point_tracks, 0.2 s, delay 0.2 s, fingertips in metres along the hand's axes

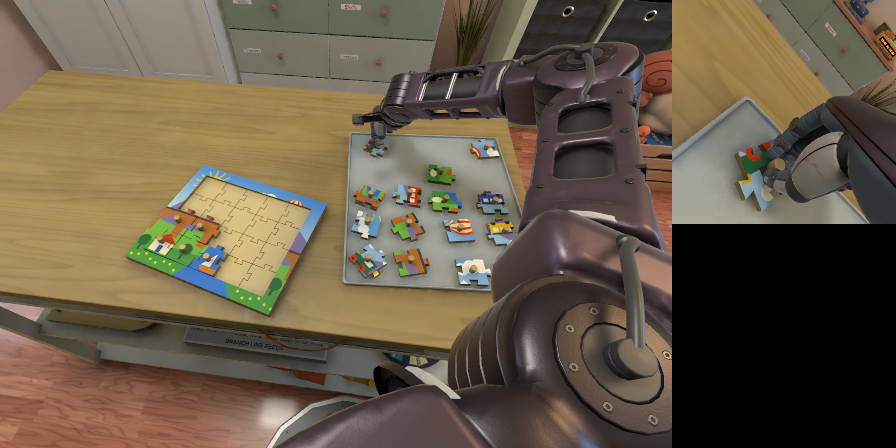R 97 -189 753, 0 57 82, -7 -82 57, 5, tips 13 30 104, 20 48 105, 5 47 105, -8 34 54, -17 33 49. Base. Head -34 55. Camera 534, 0 -57 -82
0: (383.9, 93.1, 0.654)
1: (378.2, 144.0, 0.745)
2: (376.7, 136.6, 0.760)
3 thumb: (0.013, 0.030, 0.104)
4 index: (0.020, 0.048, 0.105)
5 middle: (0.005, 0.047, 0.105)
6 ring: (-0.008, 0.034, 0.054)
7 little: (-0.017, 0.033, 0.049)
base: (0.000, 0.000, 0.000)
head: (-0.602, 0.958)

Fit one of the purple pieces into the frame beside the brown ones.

0: (385.5, 79.1, 0.630)
1: (379.2, 132.7, 0.723)
2: (377.9, 126.7, 0.734)
3 thumb: (0.013, 0.036, 0.103)
4 index: (0.020, 0.045, 0.104)
5 middle: (0.005, 0.043, 0.104)
6 ring: (-0.008, 0.034, 0.051)
7 little: (-0.017, 0.033, 0.047)
